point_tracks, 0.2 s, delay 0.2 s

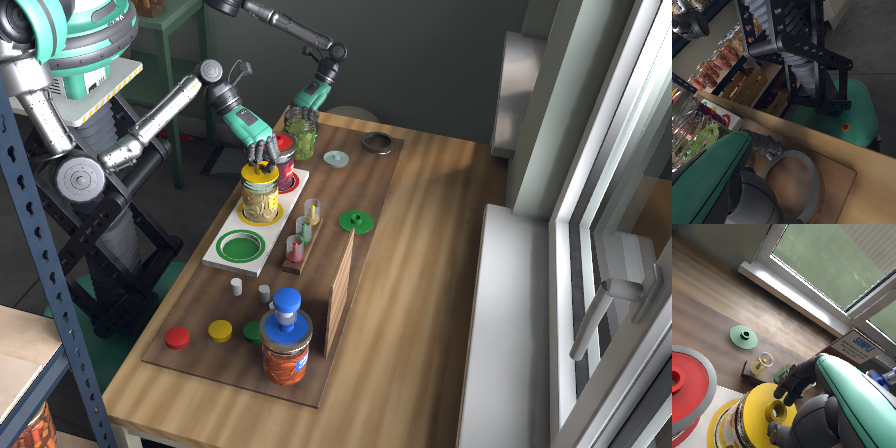R -168 -133 1360, -2 77 63, 87 33 -37, 24, tips 15 27 124, 24 67 125, 6 67 125, -10 43 56, -22 42 51. L -91 -276 1740, -7 75 66, 70 -43 57, 85, tips 15 1 126, 24 -99 126, 6 -99 125, -10 -40 64, -21 -39 58. Base. Camera 963, 7 -75 -65
0: (255.4, 114.3, 1.284)
1: (250.2, 159.7, 1.369)
2: (266.9, 165.6, 1.352)
3: (0.015, 0.027, 0.124)
4: (0.024, 0.067, 0.125)
5: (0.006, 0.067, 0.125)
6: (-0.010, 0.043, 0.056)
7: (-0.022, 0.042, 0.051)
10: (304.1, 86.5, 1.662)
11: (316.0, 118.5, 1.770)
12: (288.7, 131.2, 1.711)
13: (0.015, 0.001, 0.126)
14: (0.024, -0.099, 0.126)
15: (0.006, -0.099, 0.125)
16: (-0.010, -0.040, 0.064)
17: (-0.021, -0.039, 0.058)
base: (0.000, 0.000, 0.000)

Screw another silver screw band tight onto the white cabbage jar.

0: (235.4, 127.1, 1.229)
1: (231.7, 160.0, 1.342)
2: (266.0, 172.8, 1.311)
3: (0.015, 0.003, 0.124)
4: (0.024, 0.091, 0.125)
5: (0.006, 0.091, 0.125)
6: (-0.010, 0.041, 0.064)
7: (-0.021, 0.039, 0.058)
10: (304.5, 79.0, 1.647)
11: (314.2, 112.6, 1.751)
12: (291.2, 123.4, 1.700)
13: (0.016, -0.029, 0.126)
14: (0.023, -0.081, 0.128)
15: (0.006, -0.083, 0.125)
16: (-0.010, -0.040, 0.060)
17: (-0.020, -0.040, 0.054)
